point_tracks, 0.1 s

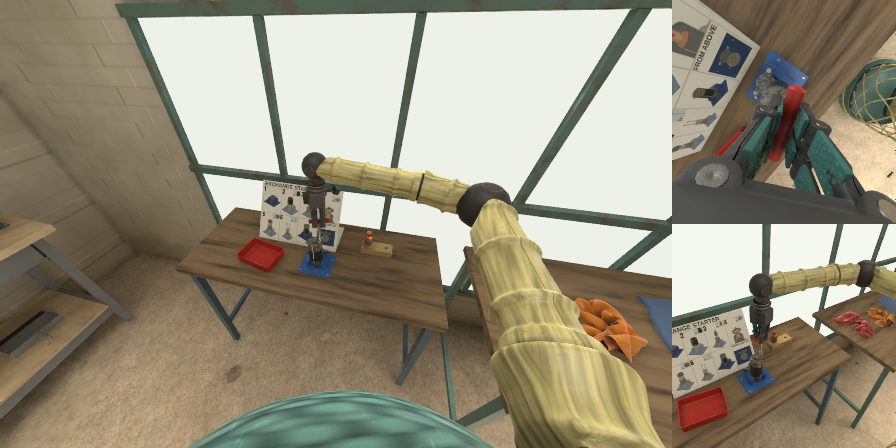R -67 -9 867, 0 76 65, 6 64 -76, 14. Camera 826, 0 -76 -64
0: (316.1, 194.5, 0.790)
1: (317.8, 217.9, 0.880)
2: (317.8, 223.5, 0.854)

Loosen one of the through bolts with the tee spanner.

0: (316.0, 194.4, 0.790)
1: (318.8, 219.1, 0.874)
2: (316.6, 222.2, 0.860)
